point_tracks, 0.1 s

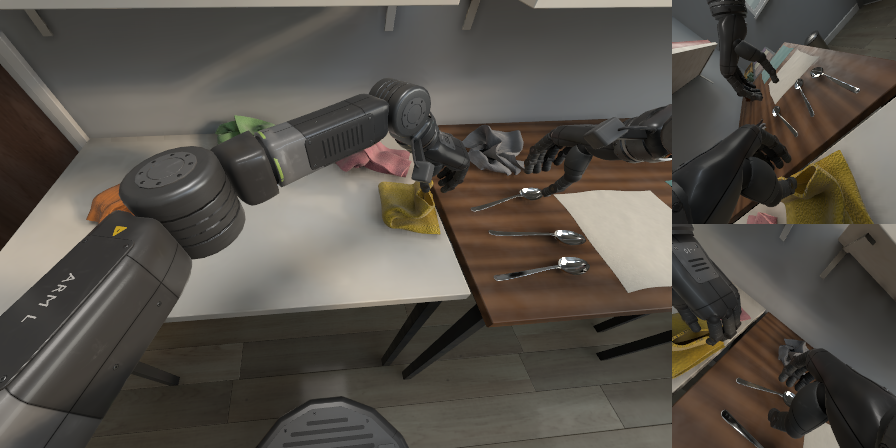R 376 -84 498, -2 56 83, -9 -83 55, 40, tips 15 19 124, 21 74 125, 4 74 125, -13 75 122, -28 76 110. L 205 -77 557, 6 46 89, -99 11 1, 20, tips 15 -29 125, 21 -65 126, 4 -64 125, -12 -65 121, -27 -67 109. Base. Head -5 42. Camera 468, 1 -62 -79
0: (592.7, 120.3, 0.398)
1: (548.4, 189.8, 0.481)
2: (531.8, 165.7, 0.514)
3: (0.015, 0.019, 0.124)
4: (0.021, 0.074, 0.125)
5: (0.004, 0.074, 0.125)
6: (-0.013, 0.075, 0.122)
7: (-0.028, 0.076, 0.110)
10: (454.0, 143.3, 0.451)
11: (424.8, 186.4, 0.557)
12: (444.3, 184.3, 0.557)
13: (0.015, -0.029, 0.125)
14: (0.021, -0.065, 0.126)
15: (0.004, -0.064, 0.125)
16: (-0.012, -0.065, 0.121)
17: (-0.027, -0.067, 0.109)
base: (0.000, 0.000, 0.000)
head: (-0.087, 0.732)

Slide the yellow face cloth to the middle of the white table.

7: (-0.028, 0.077, 0.110)
10: (454.7, 142.2, 0.448)
11: (425.3, 185.8, 0.555)
12: (444.7, 183.6, 0.555)
13: (0.015, -0.030, 0.124)
15: (0.004, -0.064, 0.124)
